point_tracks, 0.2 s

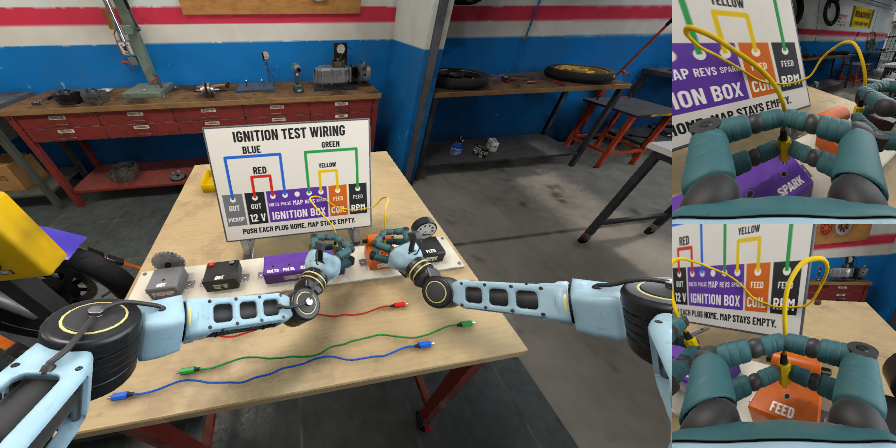R 121 28 703, -49 -53 69, 87 -30 39, 0, tips 19 -5 107, 19 6 107, -19 11 107, -19 -11 107. L 4 39 684, 36 -59 72, 93 27 -25, 0, tips 19 5 108, 19 -6 108, -19 -11 108, -19 12 108. Base. Camera 592, 0 -76 -65
0: (409.7, 261.2, 0.620)
1: (376.3, 234.3, 0.699)
2: (382.2, 232.0, 0.706)
3: (0.019, -0.005, 0.107)
4: (0.019, 0.006, 0.107)
5: (-0.019, 0.011, 0.107)
6: (-0.019, -0.011, 0.107)
10: (318.0, 270.6, 0.597)
11: (340.1, 238.9, 0.681)
12: (333.1, 236.7, 0.686)
13: (0.019, 0.005, 0.108)
14: (0.019, -0.006, 0.108)
15: (-0.019, -0.011, 0.108)
16: (-0.019, 0.012, 0.108)
base: (0.000, 0.000, 0.000)

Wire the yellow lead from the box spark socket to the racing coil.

0: (409.5, 263.5, 0.627)
1: (376.6, 236.7, 0.706)
2: (382.4, 234.3, 0.714)
3: (0.019, 0.002, 0.102)
4: (0.019, -0.006, 0.098)
5: (-0.019, 0.000, 0.099)
6: (-0.019, 0.001, 0.099)
10: (317.7, 273.8, 0.604)
11: (339.6, 242.0, 0.688)
12: (332.6, 239.9, 0.693)
13: (0.019, -0.002, 0.102)
14: (0.019, 0.006, 0.098)
15: (-0.019, 0.001, 0.099)
16: (-0.019, -0.001, 0.099)
